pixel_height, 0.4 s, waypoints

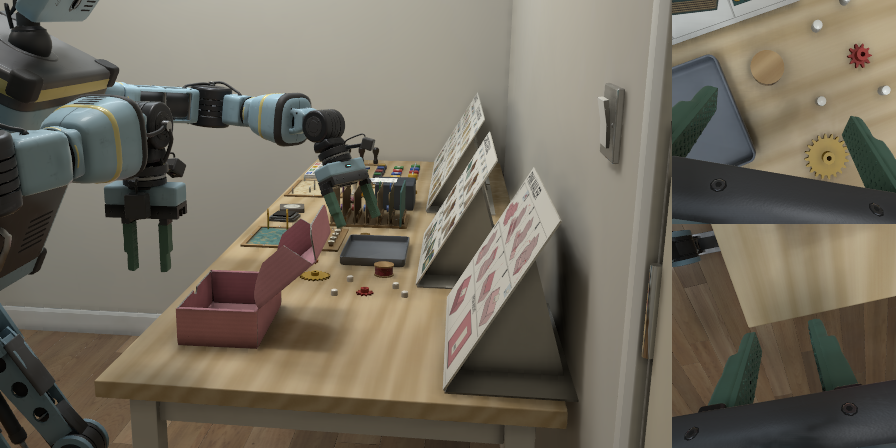R -282 361 1208, 0 100 -1, 99 0 -14, 40. L 47 410 1711, 35 89 -30, -66 0 -75, 104. Base. Camera 533, 0 24 97, 100 0 0

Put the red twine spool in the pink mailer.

R148261172 L372235081499496499500
